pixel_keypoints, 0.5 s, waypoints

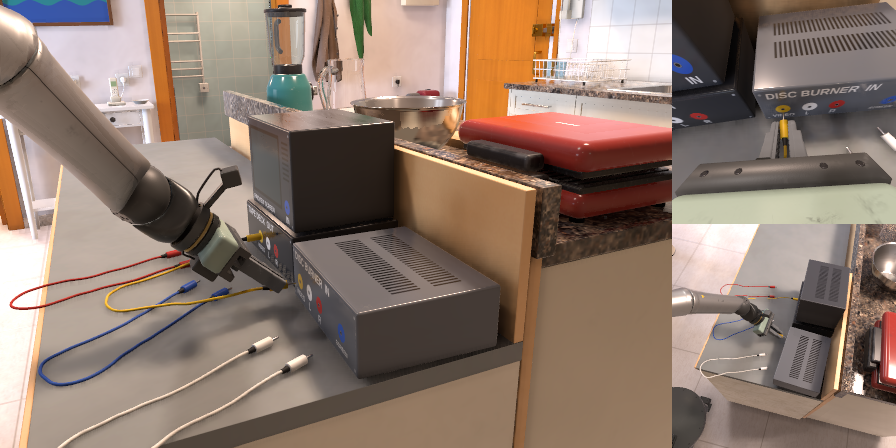R -89 81 801, 71 54 45, 35 29 -89, 11. Base. Camera 370, -2 -95 -31

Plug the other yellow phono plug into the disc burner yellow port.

R382514507447576500450584513
